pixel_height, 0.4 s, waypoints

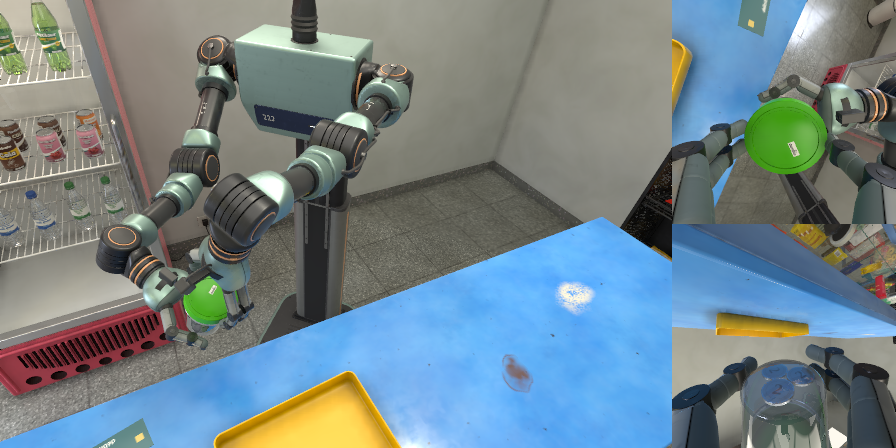R -190 626 444, 82 35 -46, 47 5 88, 53, tips 0 -38 145, 12 31 146, -12 33 146. L -181 539 441, -33 93 16, -71 -36 61, 79, tips 0 50 145, 12 -46 147, -12 -46 146. Camera 718, 3 64 76, 100 -5 0

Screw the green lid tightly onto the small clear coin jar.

R203321085500500500557t500473501i500532500m500530500 L265323174491480505485t500472497i500522498m500524497
